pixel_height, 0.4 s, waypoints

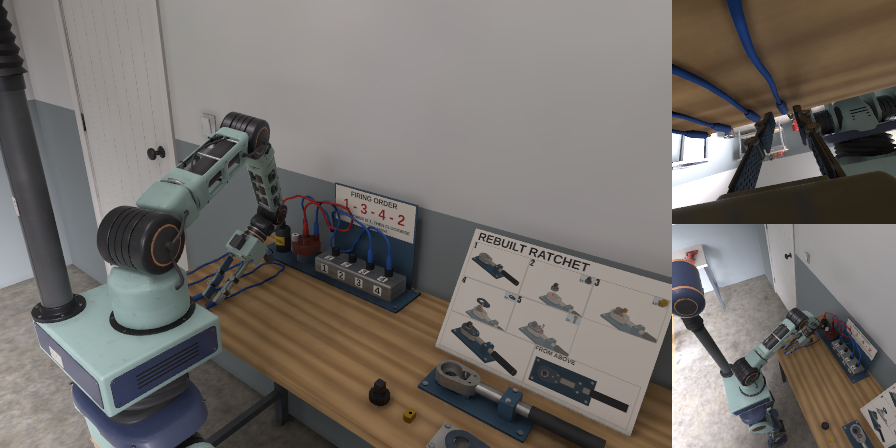R -320 703 1142, -51 64 -58, 75 0 -66, 34. Base. Camera 737, 0 40 92, 100 -1 0

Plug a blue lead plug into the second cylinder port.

R215295027501500500500 B500500500
